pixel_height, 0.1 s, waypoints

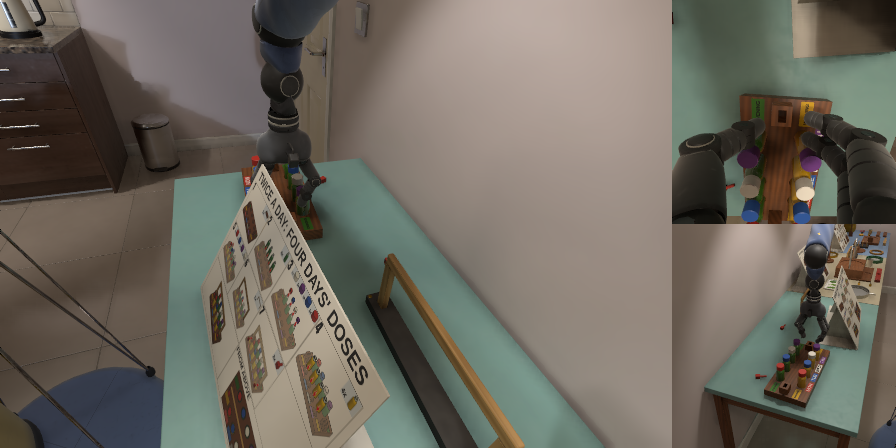R -89 434 622, -1 100 0, -96 -1 -29, 49, tips 0 -36 177, 15 36 178, -15 35 178. Camera 543, 4 62 78, 100 -6 0

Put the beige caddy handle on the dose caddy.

R285201107500501500500t500500500i500500500m500501500
